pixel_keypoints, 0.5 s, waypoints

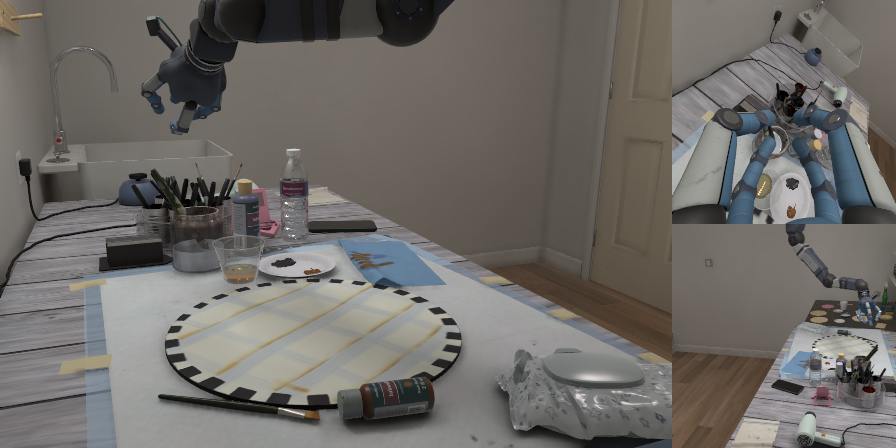R -269 -191 989, -48 36 80, 87 11 48, 36, tips 0 -26 146, 26 0 146, 0 26 146, -26 0 146. Base. Camera 1117, 0 -97 -24

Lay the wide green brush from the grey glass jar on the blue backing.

R365383536327427531362434533t500500500i500500500m500500500r500500500 B500500500
